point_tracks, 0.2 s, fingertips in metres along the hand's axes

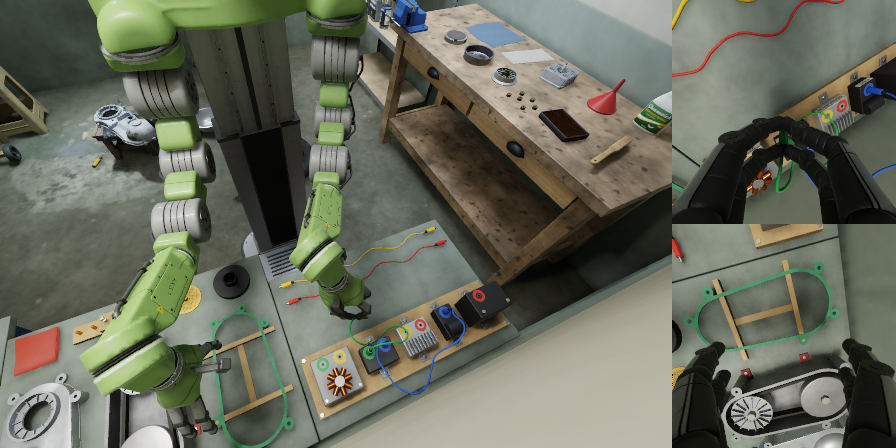R -256 317 586, 5 60 80, 17 79 -59, 126, tips 18 -74 147, 18 74 147, -18 74 147, -18 -74 147. L 47 201 711, 32 58 75, 94 -12 -31, 0, tips 18 3 145, 18 -6 146, -18 -9 146, -18 8 146. Base. Camera 830, 3 -56 -83
0: (175.2, 373.1, 0.490)
1: (207.2, 346.5, 0.629)
2: (200.8, 429.6, 0.542)
3 thumb: (0.018, -0.074, 0.147)
4 index: (0.018, 0.074, 0.147)
5 middle: (-0.018, 0.074, 0.147)
6 ring: (-0.018, -0.074, 0.147)
10: (339.0, 286.2, 0.621)
11: (358.7, 307.3, 0.708)
12: (350.6, 307.6, 0.714)
13 thumb: (0.018, 0.003, 0.145)
14 index: (0.018, -0.006, 0.146)
15 middle: (-0.018, -0.009, 0.146)
16 ring: (-0.018, 0.008, 0.146)
base: (0.000, 0.000, 0.000)

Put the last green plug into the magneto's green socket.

10: (323.1, 296.0, 0.607)
11: (340.4, 323.0, 0.687)
12: (331.9, 324.0, 0.690)
13 thumb: (0.018, -0.032, 0.118)
14 index: (0.018, 0.042, 0.101)
15 middle: (-0.018, 0.041, 0.102)
16 ring: (-0.018, -0.041, 0.102)
